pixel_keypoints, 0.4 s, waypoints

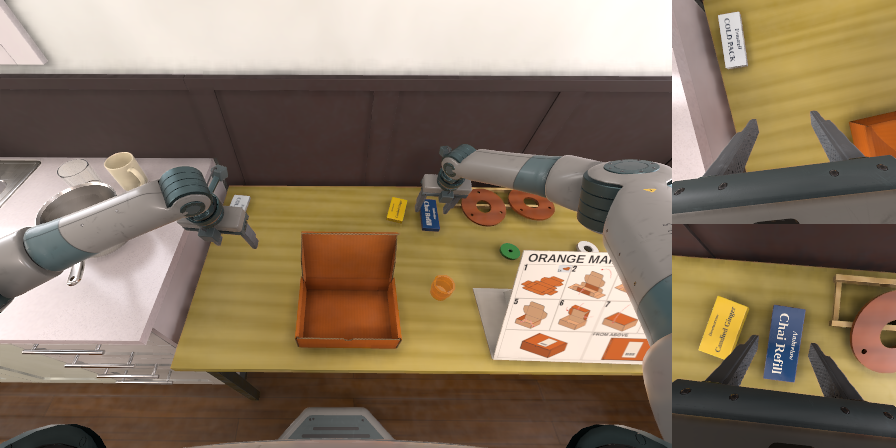R 315 -52 977, 2 40 92, 100 7 -5, 81. L -254 44 753, 3 39 92, 99 8 -6, 84. Base. Head 0 52. Camera 1586, 0 -61 -79

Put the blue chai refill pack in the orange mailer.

R602458527580483524602485524 L382498500 B500500500 E502500
